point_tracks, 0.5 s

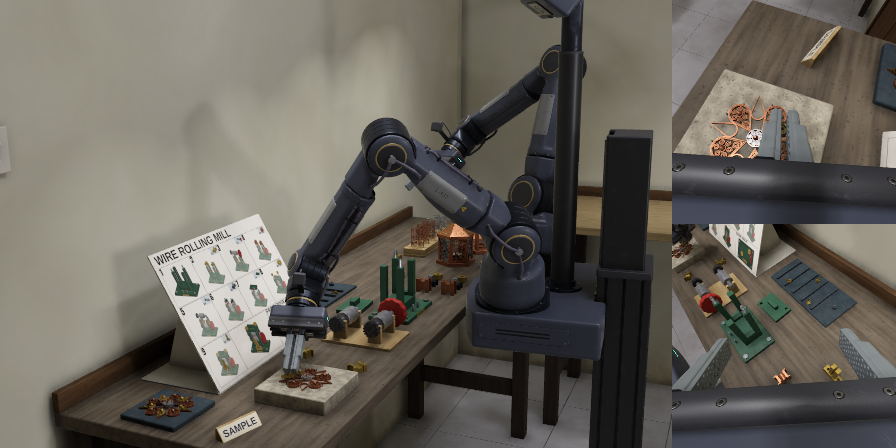R 233 -100 2201, -64 71 -30, -50 -9 86, 110. L -86 271 1569, -13 81 -58, -98 -3 18, 5. Camera 670, -2 -98 -22
0: (448.7, 155.1, 2.236)
1: (436.5, 186.9, 2.145)
2: (407.8, 184.3, 2.257)
10: (299.7, 310.4, 1.639)
11: (283.7, 364.4, 1.571)
12: (296.3, 365.2, 1.567)

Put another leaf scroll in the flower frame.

0: (448.7, 155.1, 2.236)
1: (436.4, 186.9, 2.145)
2: (407.8, 184.3, 2.257)
10: (299.3, 310.5, 1.640)
11: (283.3, 364.5, 1.573)
12: (296.1, 365.3, 1.569)
